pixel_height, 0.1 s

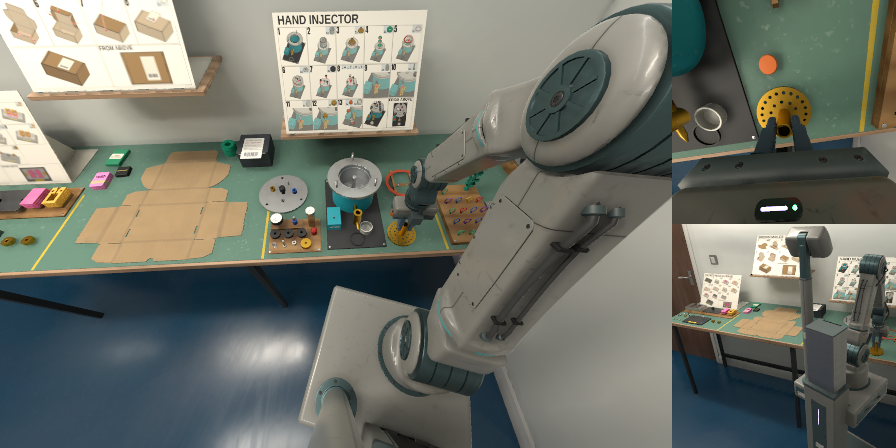R 214 594 364, 0 100 0, 100 0 -3, 21. Base. Camera 635, 0 85 53, 100 0 0

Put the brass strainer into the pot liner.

R405223056500500500490
